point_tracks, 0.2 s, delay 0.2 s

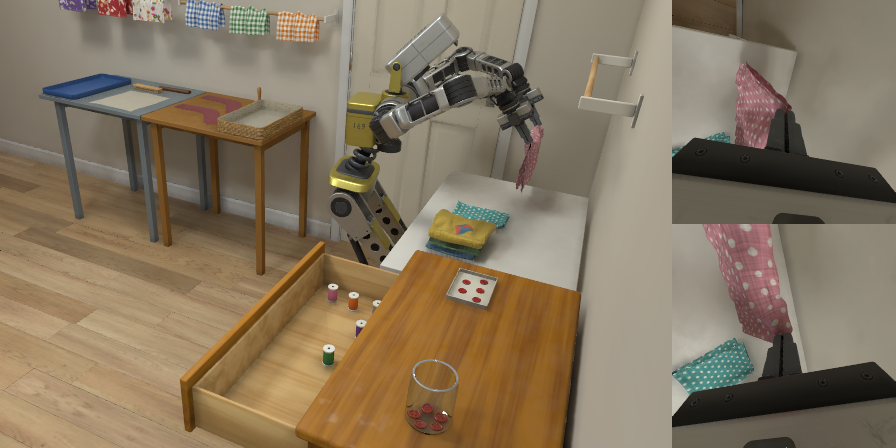R 661 -289 1946, 54 81 23, 75 -34 -57, 2. L 754 -377 2120, 46 88 9, 75 -34 -56, 2. Base. Camera 1644, 5 -88 -46
0: (511.1, 108.8, 1.919)
1: (524.4, 140.1, 1.952)
2: (530.4, 137.5, 1.940)
10: (522.5, 93.6, 2.110)
11: (539.3, 121.1, 2.114)
12: (533.6, 123.7, 2.126)
base: (0.000, 0.000, 0.000)

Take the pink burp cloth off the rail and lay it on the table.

0: (516.6, 120.1, 1.927)
1: (529.1, 151.4, 1.962)
2: (534.6, 149.1, 1.951)
10: (527.2, 104.0, 2.119)
11: (543.0, 131.9, 2.125)
12: (537.9, 134.1, 2.137)
